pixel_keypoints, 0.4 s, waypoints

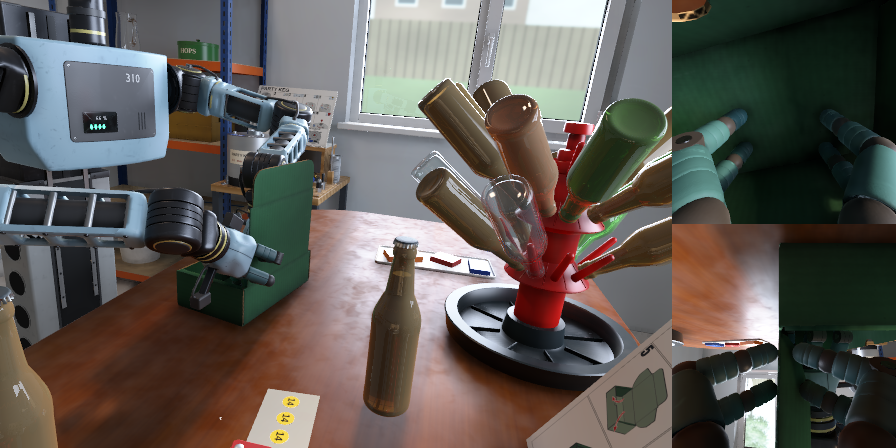R -135 75 746, 29 35 89, -91 -18 37, 11, tips 19 -12 109, 19 15 109, -19 21 109, -19 -14 109. L -144 116 863, -7 96 29, 63 -18 75, 66, tips 18 41 131, 19 -42 131, -19 -40 131, -19 44 131. Base. Camera 1136, 7 -96 -29

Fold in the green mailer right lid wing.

R386531503429567504417562502t500499499i500496499m500500500r500504499 L427507506443585508407604504t500504500i500499501m500496501r500500500 B500500500
